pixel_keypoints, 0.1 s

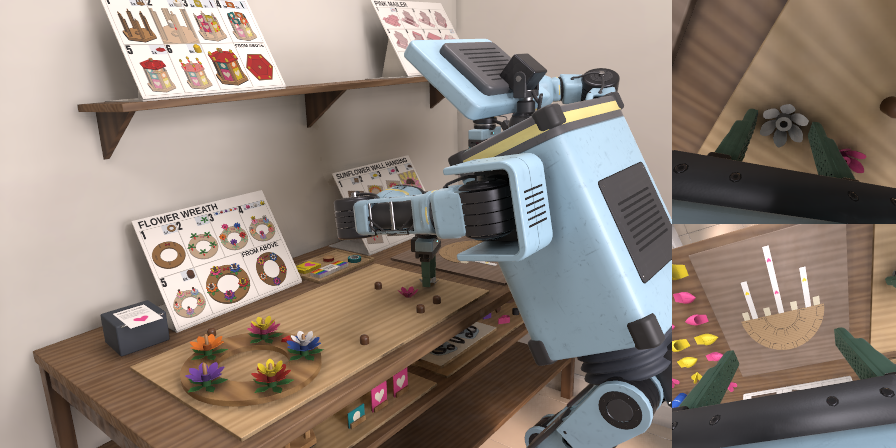R 448 -167 1749, 6 96 26, -69 23 -69, 110. L 256 149 1596, 6 97 25, -36 26 -90, 59. Base. Camera 600, -6 -96 -26

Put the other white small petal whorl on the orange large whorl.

L590517500589584507593574493 B500500500
